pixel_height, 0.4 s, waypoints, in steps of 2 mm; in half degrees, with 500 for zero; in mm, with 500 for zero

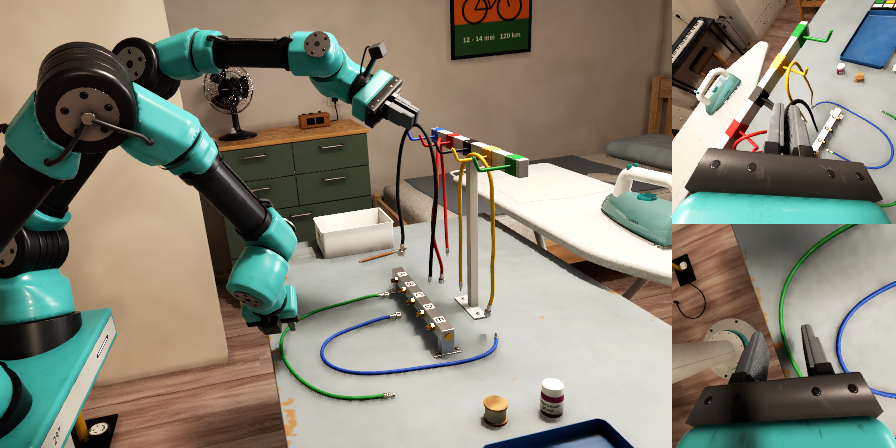R -159 504 911, 2 78 63, 100 -3 1, 42. L 126 150 1013, 75 49 -44, -66 49 -57, 6. Camera 1370, -3 33 94, 100 9 0

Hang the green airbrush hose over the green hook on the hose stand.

R279329424499499503480 L422114610500497496494
